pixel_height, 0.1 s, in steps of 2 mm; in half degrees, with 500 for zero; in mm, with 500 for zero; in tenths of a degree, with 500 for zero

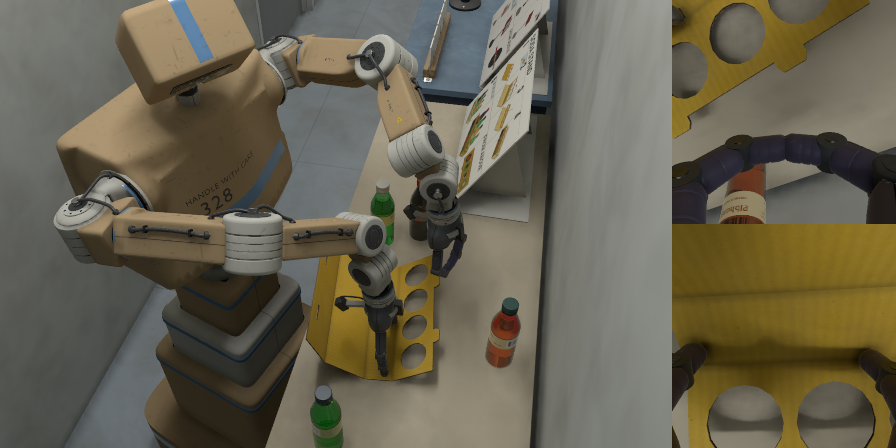R 54 1118 756, 13 99 -2, 21 -1 98, 106, tips 0 -62 147, 0 61 148. L 178 1011 854, 15 99 -3, 57 -6 82, 0, tips 0 6 129, 0 -4 130. Base. Camera 1916, -3 72 70, 100 5 0

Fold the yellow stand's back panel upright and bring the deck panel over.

R387344396500500500503t500498500i500501500 L449268453500500500501t500500499i500503498 B500500500
